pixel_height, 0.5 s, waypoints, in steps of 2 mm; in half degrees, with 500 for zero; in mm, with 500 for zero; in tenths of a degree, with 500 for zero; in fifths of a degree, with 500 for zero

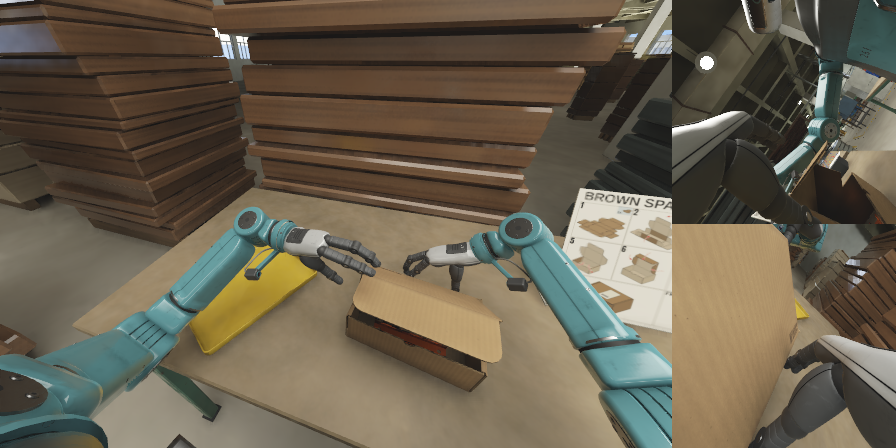R 234 448 362, -9 99 5, -91 -10 41, 96, tips 15 -12 123, 21 102 126, 4 107 125. L 29 315 273, 80 56 -21, -44 79 43, 96, tips 15 11 123, 22 -103 125, 4 -105 126. Base. Head 24 37. Camera 1336, 0 59 80, 100 0 0

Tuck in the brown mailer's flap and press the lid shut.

Rt500500501i501504498m500499501 L365260522476456543500t500501499i500497500m500500500 B500500500
